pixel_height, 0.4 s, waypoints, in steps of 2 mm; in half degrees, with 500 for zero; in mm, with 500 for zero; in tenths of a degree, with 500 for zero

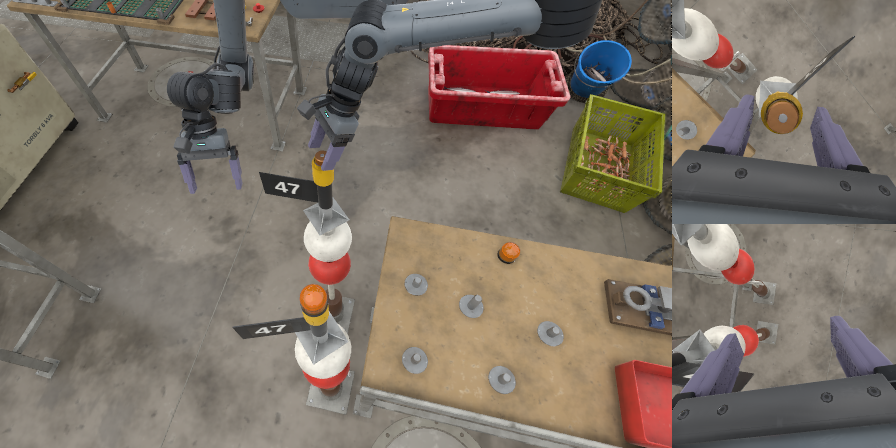R -286 698 522, 5 90 -43, -100 0 -10, 94. L -41 649 568, -33 93 -16, -43 0 90, 62. Base. Camera 1808, -1 86 51, 100 1 0

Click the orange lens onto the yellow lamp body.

R215183555 L341143603501498498518 B500500500
